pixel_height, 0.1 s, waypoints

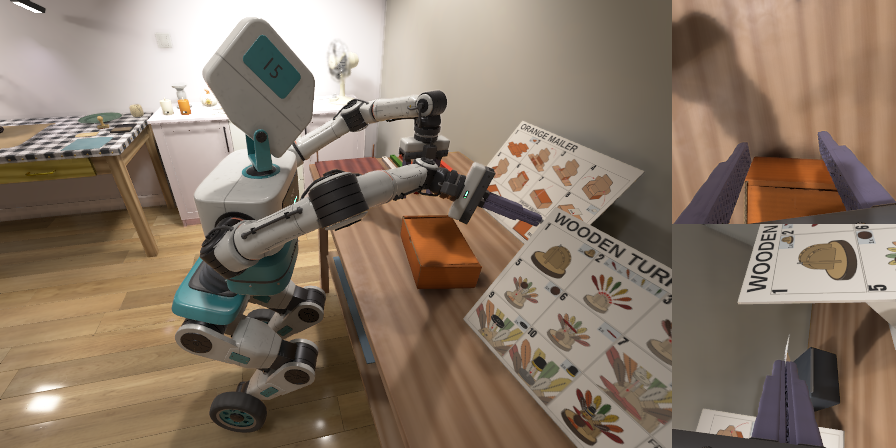R 431 384 593, 89 23 -40, -29 95 -9, 0. L 244 467 870, -1 100 -1, 98 1 21, 74. Base. Camera 585, 0 56 83, 100 0 0

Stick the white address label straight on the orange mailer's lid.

R519214207500503501499 L416191118500500499500 B500500500
